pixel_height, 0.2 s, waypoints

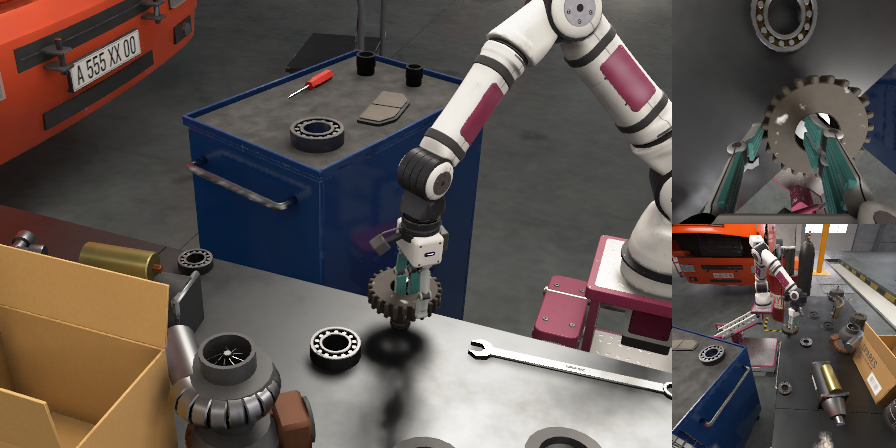R 139 832 1147, -1 100 3, -32 -4 95, 51. Camera 924, 0 51 86, 100 0 0

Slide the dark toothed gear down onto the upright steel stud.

R412305073507500503490
